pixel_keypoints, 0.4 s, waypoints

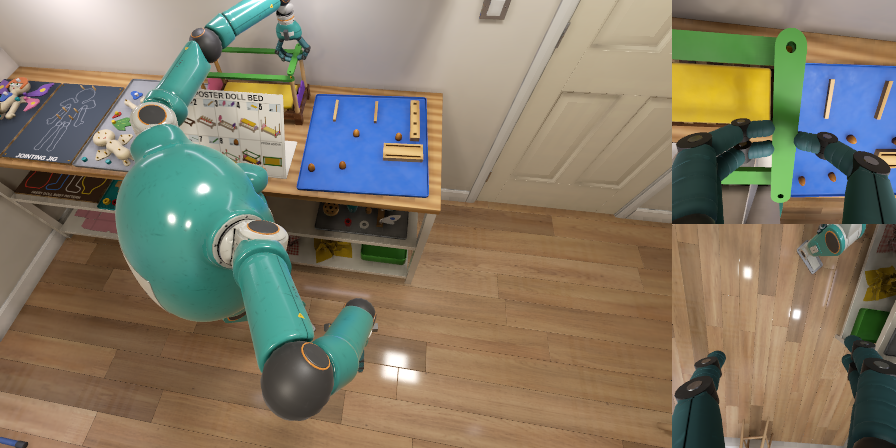R 61 310 929, 5 50 87, -3 -87 50, 126, tips 0 -75 146, 12 74 147, -12 74 147. L -154 -617 1290, 9 50 86, 99 7 -15, 18, tips 0 18 129, 12 -17 130, -12 -17 130. Base. Camera 1024, -5 -51 -86

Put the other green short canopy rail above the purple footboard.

R521653500523712500520629500i500500500m500500500 L452209503461257504455257502t500484489i500515493m500515493 B500500500
